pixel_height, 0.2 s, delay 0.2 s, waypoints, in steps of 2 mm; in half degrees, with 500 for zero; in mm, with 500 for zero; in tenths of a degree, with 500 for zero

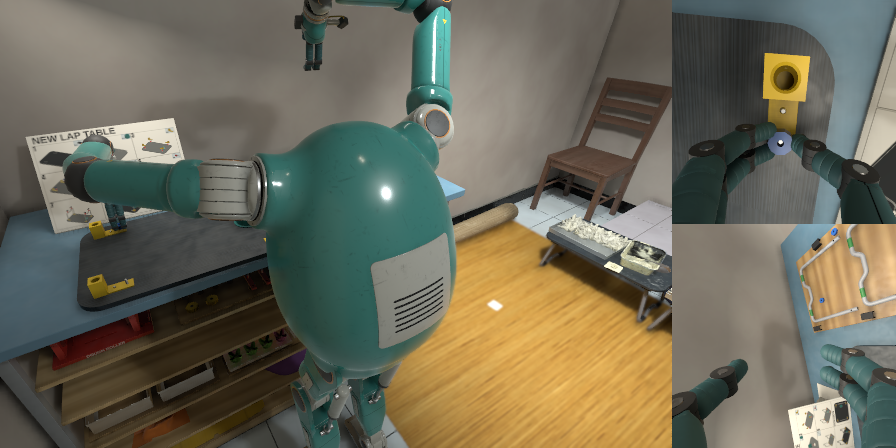R -77 125 1068, -20 62 76, 16 79 -60, 69, tips 0 -44 145, 12 43 147, -12 43 147. L -666 577 920, -7 100 -5, -53 1 85, 12, tips 0 14 145, 12 -15 146, -12 -16 146. Base. Camera 1466, -1 54 84, 100 1 0

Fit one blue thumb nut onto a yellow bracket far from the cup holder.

R307050670500500500501t500500500i500500500m500500500 L119222444493602495488t500486494i500511496m500510497 B500501500
